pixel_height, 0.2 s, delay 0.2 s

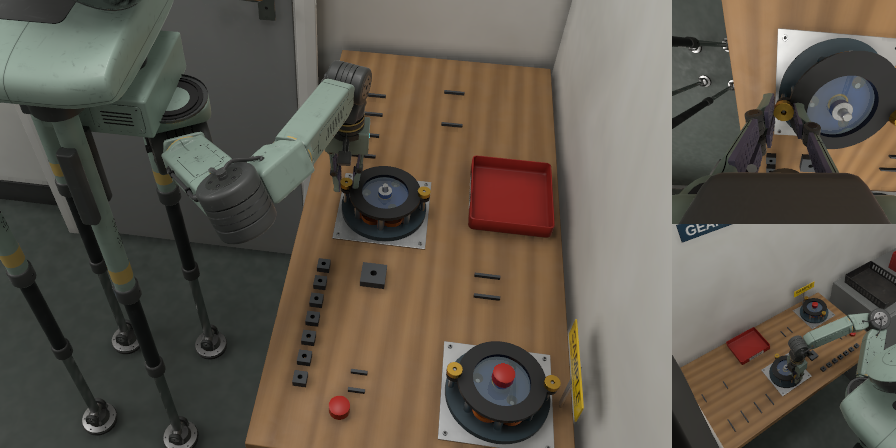R 21 1058 1035, 0 100 0, 100 0 -9, 24. Base. Camera 1140, 0 76 65, 100 0 0

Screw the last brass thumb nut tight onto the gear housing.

R346178082500500500515 B500500500
